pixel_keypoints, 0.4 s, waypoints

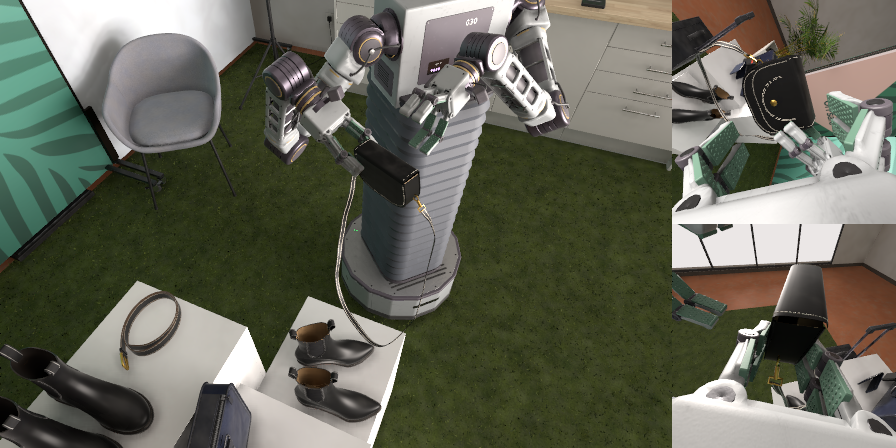R 57 -137 871, 69 72 5, -69 68 -26, 44. L 161 -185 853, -64 76 -9, -30 -36 -88, 106. Camera 1021, -2 -64 -77

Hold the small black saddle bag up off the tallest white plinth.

R487337500534388498518412501 L613299500
